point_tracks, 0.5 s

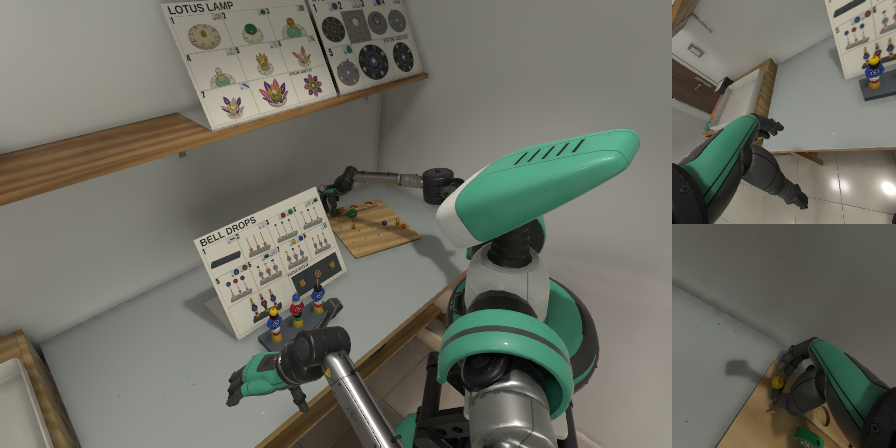R -28 -49 1575, -1 82 57, -56 -47 68, 29, tips 15 25 124, 24 69 125, 6 69 125, -10 40 66, -22 39 60. L -113 307 707, 0 83 56, 95 17 -26, 96, tips 15 12 123, 21 -106 124, 4 -106 125, -13 -107 122, -28 -104 102. Base. Camera 883, 0 -83 -56
0: (328.0, 183.9, 1.507)
1: (331.4, 213.4, 1.558)
2: (324.5, 207.8, 1.591)
3: (0.015, 0.025, 0.124)
4: (0.024, 0.069, 0.125)
5: (0.006, 0.069, 0.125)
6: (-0.010, 0.040, 0.066)
7: (-0.022, 0.039, 0.060)
10: (264.7, 351.7, 0.640)
11: (301.8, 405.0, 0.692)
12: (242.7, 386.3, 0.722)
13: (0.015, 0.012, 0.123)
14: (0.021, -0.106, 0.124)
15: (0.004, -0.106, 0.125)
16: (-0.013, -0.107, 0.122)
17: (-0.028, -0.104, 0.102)
base: (0.000, 0.000, 0.000)

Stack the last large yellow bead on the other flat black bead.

0: (328.0, 186.4, 1.513)
1: (331.4, 215.7, 1.564)
2: (324.5, 210.0, 1.598)
3: (0.015, 0.024, 0.124)
7: (-0.021, 0.039, 0.060)
10: (264.7, 351.8, 0.640)
11: (301.9, 405.1, 0.692)
12: (242.7, 386.3, 0.722)
